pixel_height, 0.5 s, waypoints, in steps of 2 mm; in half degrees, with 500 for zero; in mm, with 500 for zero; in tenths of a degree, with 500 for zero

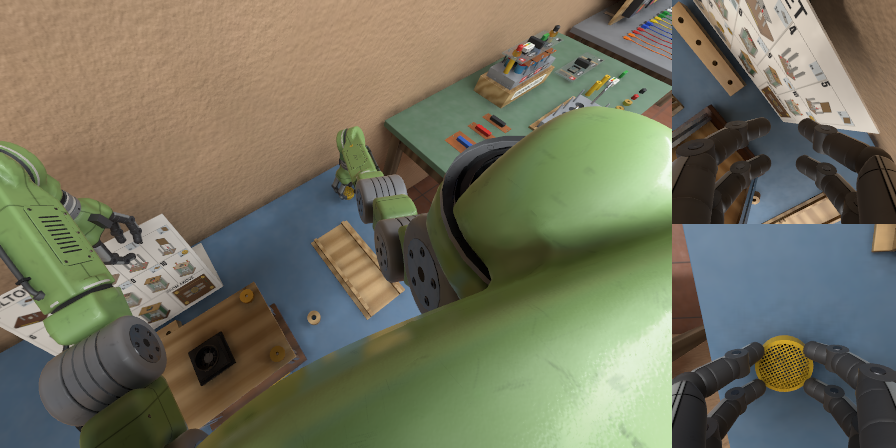R 46 836 597, 0 100 0, -82 0 -57, 33, tips 19 -24 147, 18 25 147, -18 25 147, -18 -25 147. L -466 537 230, 0 100 0, 1 0 100, 23, tips 18 19 147, 18 -19 146, -18 -19 146, -18 19 147. Base. Camera 1601, 0 88 47, 100 0 0

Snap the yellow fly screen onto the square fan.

R347190382500500500481t500511496i500483494m500482494r500517494 L124246532500500500499t500501500i500500500m500500500r500500500 B500500500
